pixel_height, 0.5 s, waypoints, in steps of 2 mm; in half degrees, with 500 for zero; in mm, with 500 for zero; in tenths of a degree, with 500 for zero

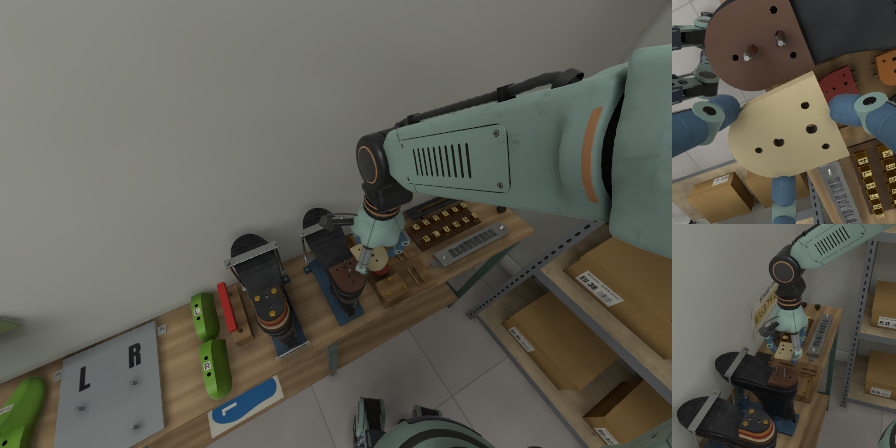R 75 470 274, 1 100 1, 44 -1 90, 64, tips 0 -40 146, 35 20 146, -35 20 147. Base. Camera 1519, 0 80 60, 100 0 0

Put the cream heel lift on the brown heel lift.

R363255525499507501485t500505499i494496498m507496498 B500500500
